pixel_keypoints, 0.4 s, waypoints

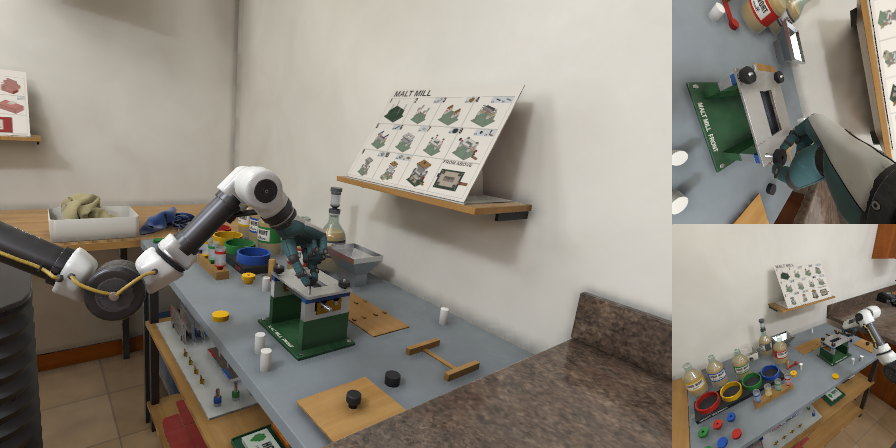R -55 112 873, 28 96 -2, 44 -11 89, 11, tips 15 29 124, 15 65 125, 7 45 63, -10 43 56, -22 41 51. Base. Camera 471, 8 -97 -22

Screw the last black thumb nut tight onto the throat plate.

R457503502470587508476583498t502515496i502487496m500500500r500499500l500500500 B500500500
